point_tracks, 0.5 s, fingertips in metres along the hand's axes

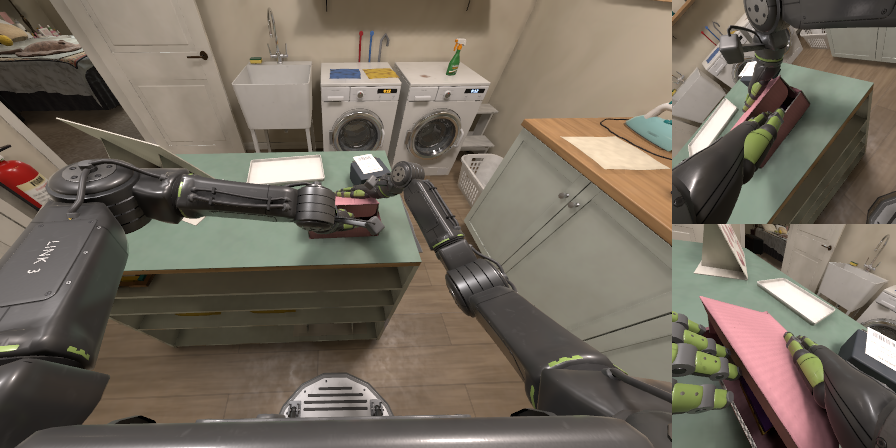R 57 -30 725, -28 79 55, -55 -60 58, 28, tips 55 104 74, 27 142 98, 4 153 102, -17 145 97, -40 123 85. L 4 55 574, -3 74 67, -29 64 -71, 30, tips 55 -104 74, 27 -144 97, 4 -154 101, -18 -145 98, -40 -123 85. Base. Head -1 49. Camera 1410, 0 -66 -75
0: (365.6, 180.8, 0.659)
1: (357.1, 218.2, 0.712)
2: (348.2, 209.6, 0.739)
3 thumb: (0.055, 0.104, 0.074)
4 index: (0.027, 0.142, 0.098)
5 middle: (0.004, 0.153, 0.102)
6 ring: (-0.017, 0.145, 0.097)
7 little: (-0.040, 0.123, 0.085)
10: (338.4, 207.7, 0.493)
11: (333.8, 251.5, 0.556)
12: (339.3, 237.7, 0.592)
13 thumb: (0.055, -0.104, 0.074)
14 index: (0.027, -0.144, 0.097)
15 middle: (0.004, -0.154, 0.101)
16 ring: (-0.018, -0.145, 0.098)
17 little: (-0.040, -0.123, 0.085)
base: (0.000, 0.000, 0.000)
head: (-0.014, 0.851)

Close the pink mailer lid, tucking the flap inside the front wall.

0: (365.7, 191.2, 0.659)
1: (356.4, 221.8, 0.740)
2: (347.8, 211.1, 0.758)
3 thumb: (0.056, 0.102, 0.076)
4 index: (0.026, 0.140, 0.100)
6 ring: (-0.018, 0.145, 0.097)
10: (338.6, 215.1, 0.500)
11: (334.2, 257.9, 0.562)
12: (339.4, 243.6, 0.599)
14 index: (0.028, -0.143, 0.097)
15 middle: (0.002, -0.155, 0.100)
16 ring: (-0.019, -0.147, 0.095)
